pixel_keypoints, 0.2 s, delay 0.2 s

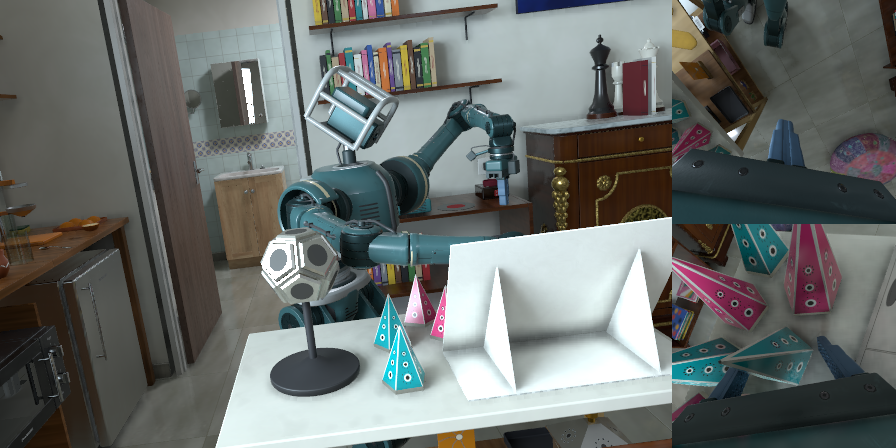R 446 194 1200, 47 68 57, 58 25 -77, 89. L 476 -66 1559, 12 97 21, 64 -23 73, 0. Base. Camera 512, -12 -97 -21

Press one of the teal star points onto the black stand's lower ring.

R687581500689623487715640514 L663401500668463502664466498
